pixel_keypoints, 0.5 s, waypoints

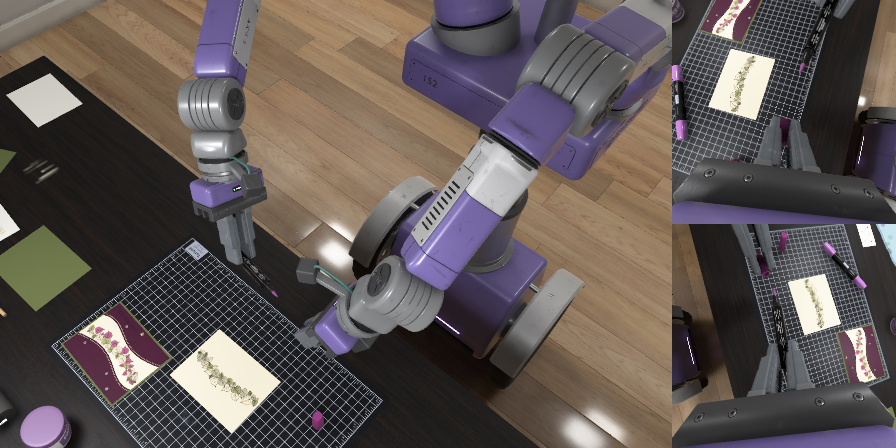R -142 41 913, 10 90 43, -72 36 -59, 13. L -37 156 881, -51 34 79, 55 -57 61, 13. Camera 879, 2 -60 -80

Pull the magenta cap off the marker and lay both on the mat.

R390428499410536495399544504 L517653552478676540474692550
